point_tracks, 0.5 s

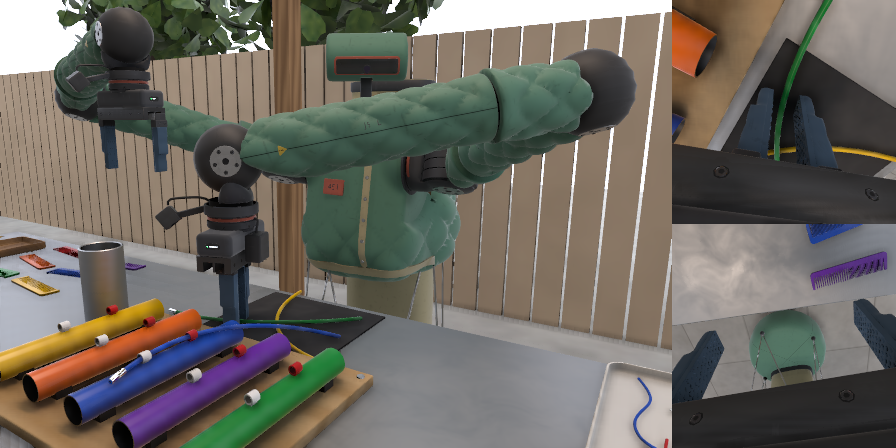R -346 -105 882, 0 98 20, -88 -10 46, 110. L -135 121 693, 0 98 20, 25 -20 95, 19. Camera 1127, 0 -98 -20
0: (128.5, 90.3, 0.858)
1: (161.6, 163.7, 0.852)
2: (108.8, 160.7, 0.912)
10: (231.3, 225.5, 0.668)
11: (241.1, 307.1, 0.711)
12: (228.5, 317.6, 0.674)

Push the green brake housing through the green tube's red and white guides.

0: (128.5, 90.2, 0.858)
1: (161.6, 163.6, 0.852)
2: (108.8, 160.6, 0.912)
10: (231.6, 220.4, 0.667)
11: (238.3, 304.9, 0.701)
12: (231.9, 310.1, 0.682)
